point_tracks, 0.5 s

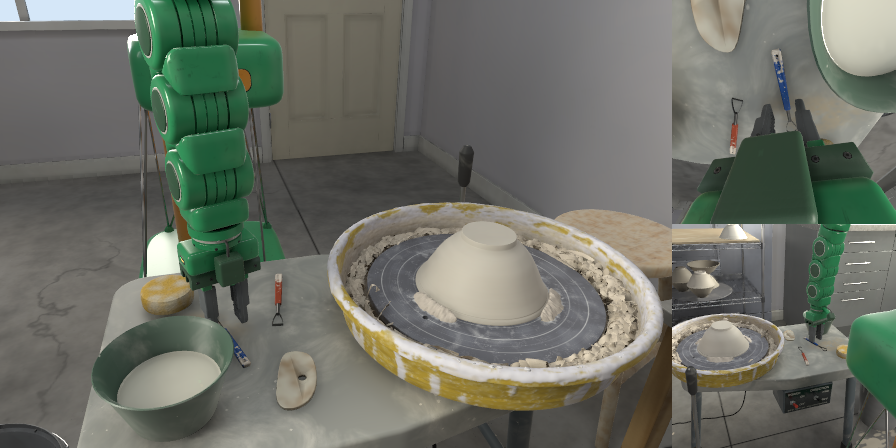R -155 130 683, -1 90 45, -84 24 -49, 32. Camera 966, 1 -90 -44
0: (216.7, 240.4, 0.629)
1: (242.5, 309.0, 0.695)
2: (207.7, 321.3, 0.670)

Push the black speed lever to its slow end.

0: (239.8, 160.9, 0.618)
1: (264.3, 238.4, 0.684)
2: (229.2, 247.7, 0.660)
